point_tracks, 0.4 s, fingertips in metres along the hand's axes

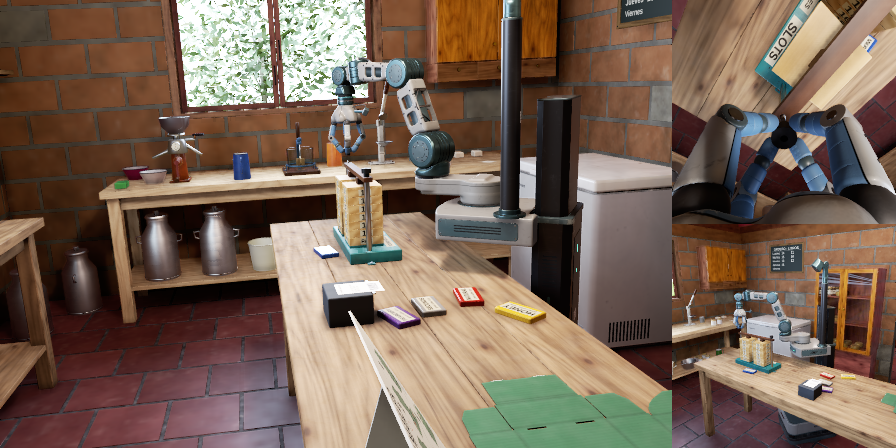R 42 -277 2244, 5 97 22, -100 5 -1, 25, tips 0 -22 156, 22 0 156, 0 22 156, -22 0 156. Base. Camera 567, -5 -97 -22
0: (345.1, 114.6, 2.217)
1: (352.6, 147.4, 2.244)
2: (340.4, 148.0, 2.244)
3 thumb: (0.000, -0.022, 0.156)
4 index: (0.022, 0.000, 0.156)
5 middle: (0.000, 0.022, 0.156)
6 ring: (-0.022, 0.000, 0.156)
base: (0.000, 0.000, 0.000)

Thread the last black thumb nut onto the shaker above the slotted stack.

0: (345.4, 116.9, 2.220)
1: (350.8, 149.7, 2.247)
2: (342.8, 150.0, 2.247)
3 thumb: (0.000, -0.016, 0.153)
4 index: (0.007, 0.000, 0.149)
5 middle: (0.000, 0.009, 0.150)
6 ring: (-0.008, 0.000, 0.149)
